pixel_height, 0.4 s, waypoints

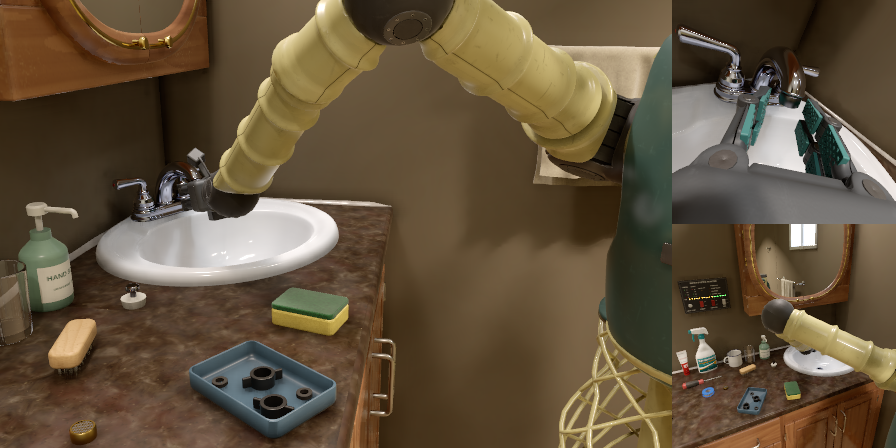R -270 314 1171, -44 25 86, 87 -10 48, 44. Camera 397, 0 31 95, 100 -1 0

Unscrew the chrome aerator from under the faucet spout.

R200192084490450507500
